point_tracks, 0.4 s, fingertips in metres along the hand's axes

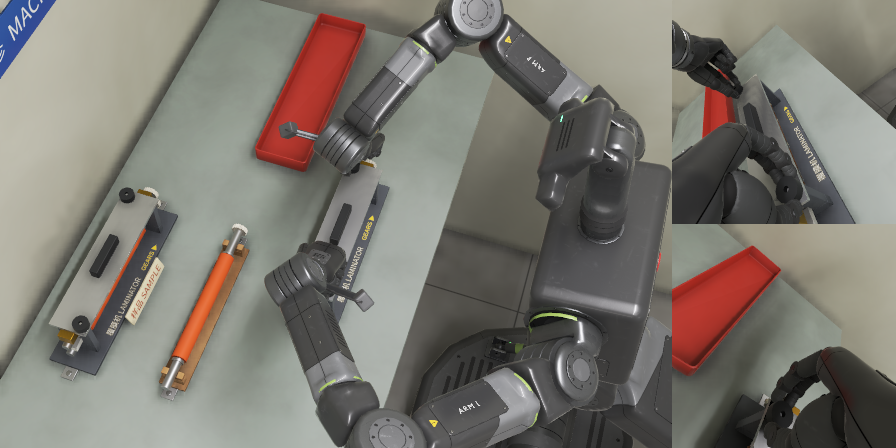R 28 -113 1638, -1 52 85, 34 -80 49, 20, tips 16 30 124, 24 64 125, 6 66 125, -10 41 57, -22 42 51. L -13 109 1502, -1 53 85, -33 80 -50, 21, tips 14 -29 124, 24 -64 125, 6 -66 126, -10 -40 57, -22 -41 52. Base. Camera 1456, 1 -52 -85
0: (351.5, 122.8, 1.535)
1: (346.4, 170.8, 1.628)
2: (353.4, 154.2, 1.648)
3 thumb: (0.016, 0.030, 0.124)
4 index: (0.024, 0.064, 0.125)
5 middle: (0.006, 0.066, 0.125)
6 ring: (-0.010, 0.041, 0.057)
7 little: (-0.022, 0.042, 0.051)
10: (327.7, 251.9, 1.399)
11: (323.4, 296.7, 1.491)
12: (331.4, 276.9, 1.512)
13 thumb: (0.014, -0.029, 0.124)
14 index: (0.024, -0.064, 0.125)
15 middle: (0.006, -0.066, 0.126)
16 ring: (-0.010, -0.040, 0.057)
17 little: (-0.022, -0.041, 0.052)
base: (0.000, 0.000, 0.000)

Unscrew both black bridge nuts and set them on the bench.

0: (352.7, 123.8, 1.534)
1: (353.0, 168.5, 1.631)
2: (348.9, 158.2, 1.643)
3 thumb: (0.014, 0.049, 0.117)
4 index: (0.023, 0.055, 0.122)
5 middle: (0.006, 0.055, 0.121)
6 ring: (-0.010, 0.043, 0.056)
7 little: (-0.021, 0.042, 0.051)
10: (328.5, 252.1, 1.399)
11: (330.4, 292.7, 1.496)
12: (325.9, 280.2, 1.508)
13 thumb: (0.018, -0.043, 0.120)
14 index: (0.023, -0.056, 0.123)
15 middle: (0.006, -0.056, 0.122)
16 ring: (-0.011, -0.043, 0.057)
17 little: (-0.021, -0.041, 0.052)
